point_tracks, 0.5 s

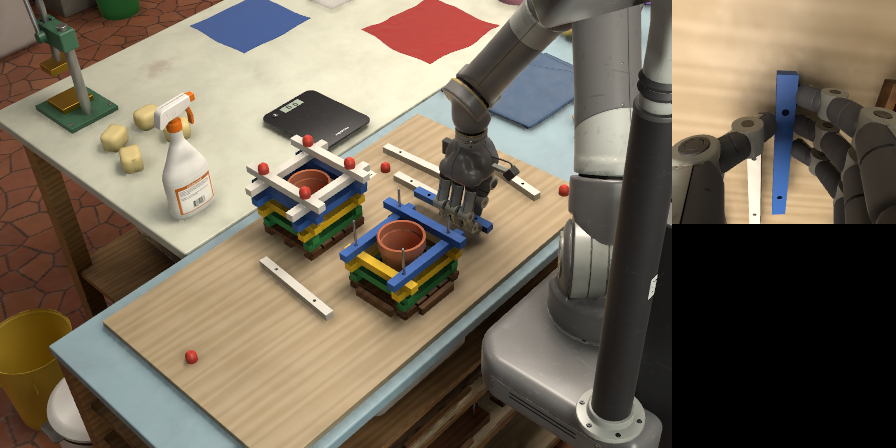R 266 -22 1832, 8 76 64, -70 50 -51, 12, tips 0 -18 174, 30 18 177, 0 17 177, -30 17 177. Base. Camera 1244, -9 -76 -64
0: (469.9, 163.0, 1.755)
1: (474.3, 207.9, 1.840)
2: (464.2, 215.9, 1.824)
3: (0.000, -0.018, 0.174)
4: (0.030, 0.018, 0.177)
5: (0.000, 0.017, 0.177)
6: (-0.030, 0.017, 0.177)
base: (0.000, 0.000, 0.000)

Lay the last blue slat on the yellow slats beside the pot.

0: (454.5, 128.3, 1.650)
1: (457.0, 180.0, 1.730)
2: (450.3, 185.0, 1.719)
3: (0.000, 0.003, 0.165)
4: (0.030, 0.006, 0.173)
5: (0.000, 0.005, 0.173)
6: (-0.030, 0.005, 0.173)
base: (0.000, 0.000, -0.001)
